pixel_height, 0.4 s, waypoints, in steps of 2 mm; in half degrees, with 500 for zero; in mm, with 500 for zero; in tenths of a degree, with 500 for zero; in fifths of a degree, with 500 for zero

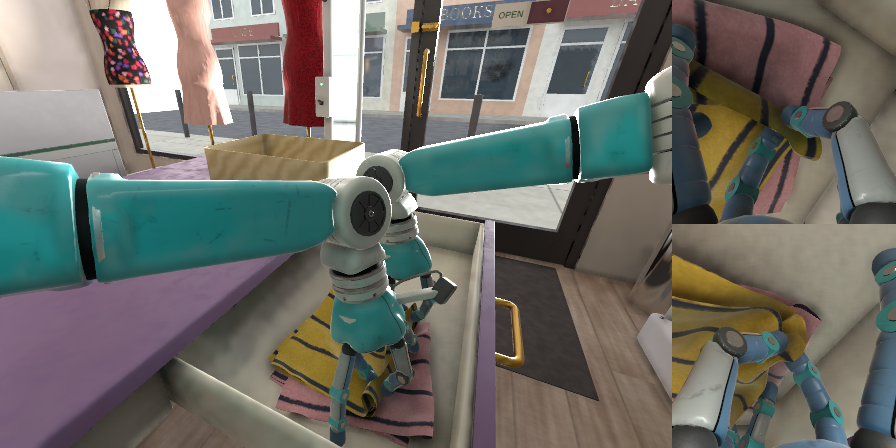R 114 321 341, 21 96 -20, 71 -29 -64, 0, tips 0 -6 120, 75 0 122, 0 6 120, -83 0 119. L 53 321 225, 20 96 -19, 71 -28 -65, 0, tips 0 7 121, 76 0 122, 0 -6 120, -75 0 122. Base. Head -12 26. Camera 1044, 0 44 90, 100 0 0

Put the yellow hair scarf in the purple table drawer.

R411318358496498496500t500518487i500500500m500474479r498500498 L385391357497498496500t500481486i500500500m500526478r499500500 B500500500 E500500
